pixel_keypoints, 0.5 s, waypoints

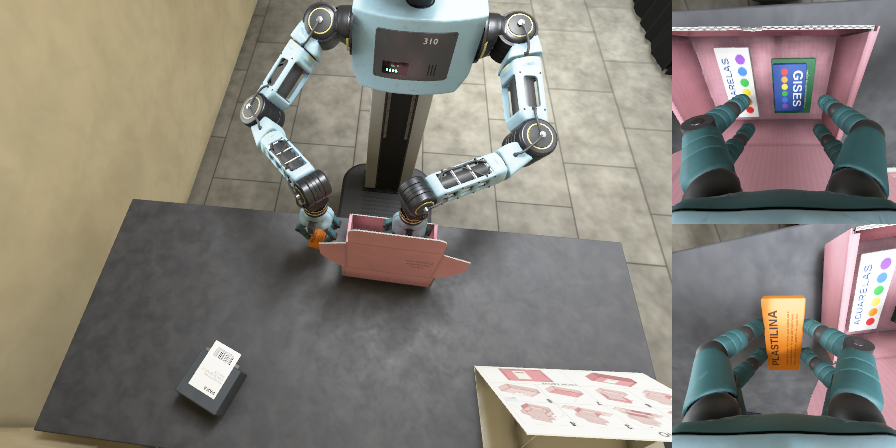R -46 23 1056, 3 47 88, 96 22 -15, 35, tips 18 -26 130, 19 26 130, -19 26 131, -19 -26 131. L 184 44 1036, 2 48 88, 99 14 -10, 69, tips 19 43 131, 19 -43 131, -19 -42 131, -19 43 131. Base. Camera 1807, -3 -47 -88

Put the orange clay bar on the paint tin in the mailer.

R540489496530519495545521499t500506498i500490497m500489497r500511497 L633463342634522347598487369t500501500i500500500m500500500r500500500 B500500500
